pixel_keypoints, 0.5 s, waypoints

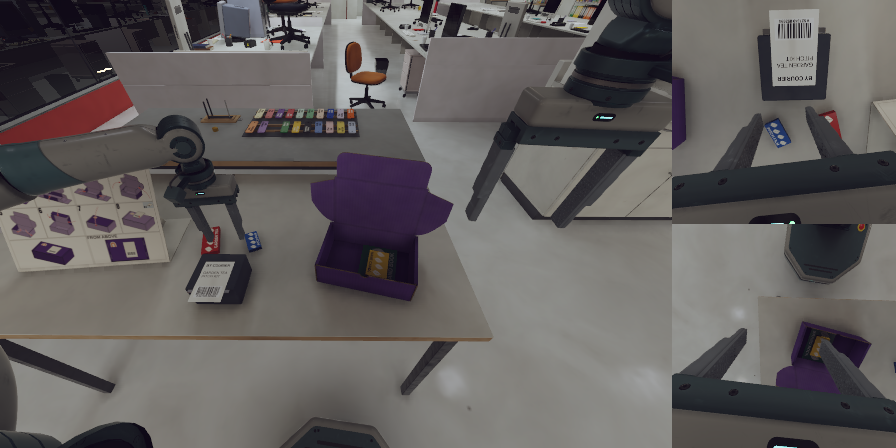R 271 -15 370, 0 71 70, -99 -8 9, 114. L -285 28 639, 1 71 70, -99 9 -8, 67. Base. Head 7 44. Camera 1383, 0 -71 -70

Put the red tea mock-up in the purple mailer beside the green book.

R730369502 L349450667350503639381494655 B500500500 E501500
